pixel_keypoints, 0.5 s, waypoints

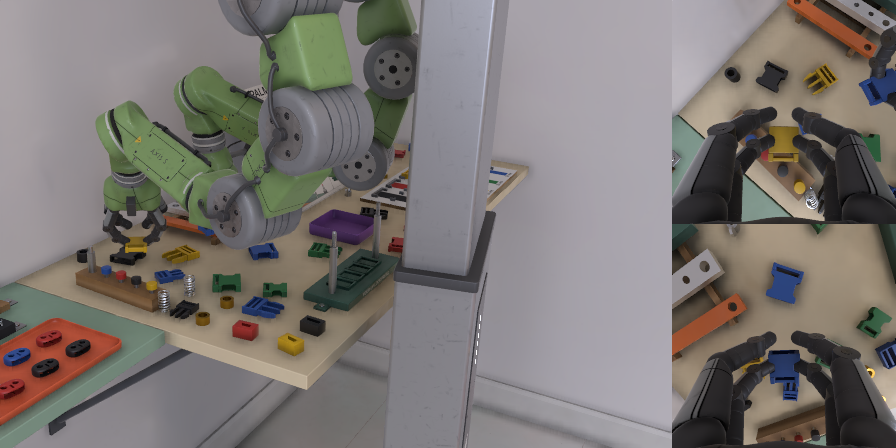R -216 -7 1529, 8 89 46, 57 33 -75, 15, tips 18 -15 147, 18 16 147, -18 17 147, -18 -18 147. L -354 13 1433, -13 61 78, 98 -2 18, 15, tips 19 16 147, 18 -16 146, -18 -18 147, -18 18 147. Base. Camera 657, 4 -93 -37

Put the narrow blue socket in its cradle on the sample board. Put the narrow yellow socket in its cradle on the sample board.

R380407497384489498395499496t500500500i500500500m500497499r500503499 L306448469323514471299514471t500500500i500500500m500507498r500494498 B500500500
